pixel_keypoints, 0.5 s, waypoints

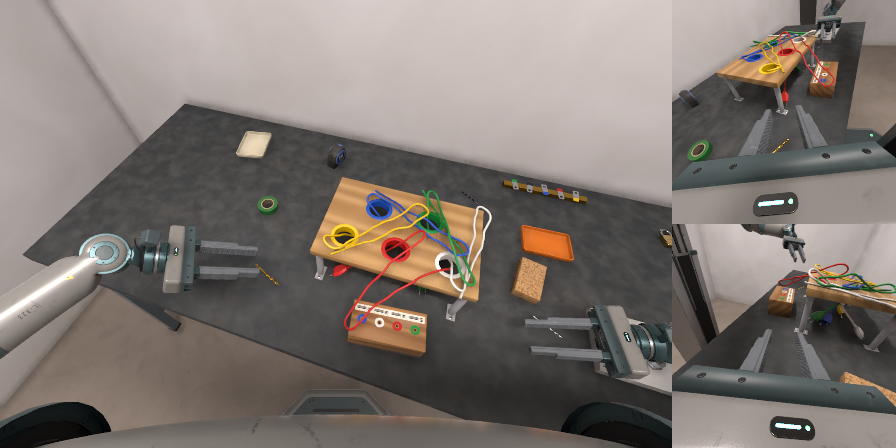R 422 241 642, -94 7 33, 14 -80 58, 45. L -185 84 663, 87 11 48, 21 80 -56, 44. Base. Head 0 54. Camera 744, 0 -58 -81

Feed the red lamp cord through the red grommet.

R763670503698690501691644501 L342607544403611545397576541 B500500500 E500499
